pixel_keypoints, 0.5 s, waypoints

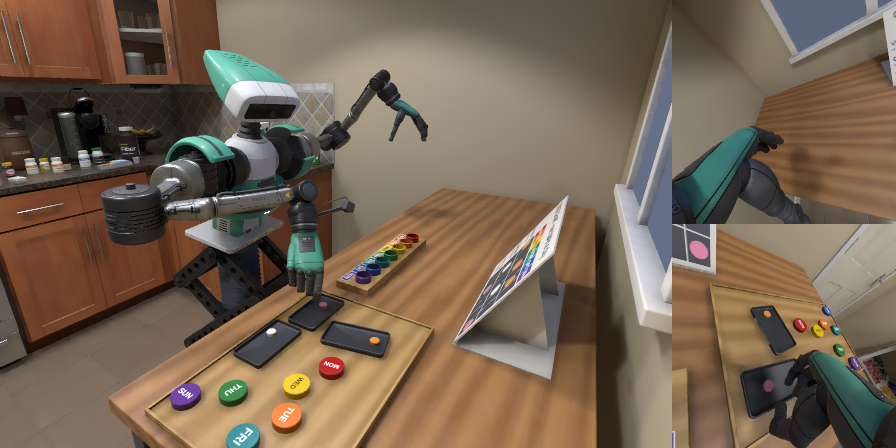R -49 154 809, -2 89 46, 15 45 -88, 13, tips 18 27 107, 17 67 108, 7 44 74, -10 40 66, -21 39 59. L 258 -309 1307, 1 94 34, -100 0 1, 96, tips 15 12 123, 21 -106 124, 4 -106 125, -13 -107 122, -28 -104 102. Base. Camera 464, 0 -94 -34

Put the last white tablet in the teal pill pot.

R422574373433639387425659375t500500500i500500500m500500500r500500500l500500500 L572318500554371500586371500
